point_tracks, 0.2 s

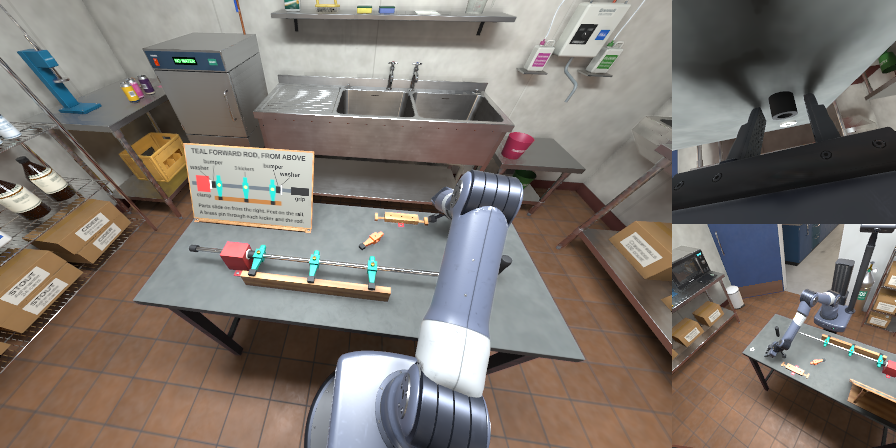R 518 10 873, 70 40 59, -13 -74 66, 45. Base. Head 8 48. Camera 1526, 0 -67 -74
0: (456.1, 212.5, 0.803)
1: (472.3, 232.0, 0.852)
2: (463.5, 219.6, 0.895)
base: (0.000, 0.000, 0.000)
head: (0.140, 0.838)

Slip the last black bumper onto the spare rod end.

0: (455.9, 212.6, 0.803)
1: (469.6, 228.5, 0.865)
2: (465.8, 223.2, 0.883)
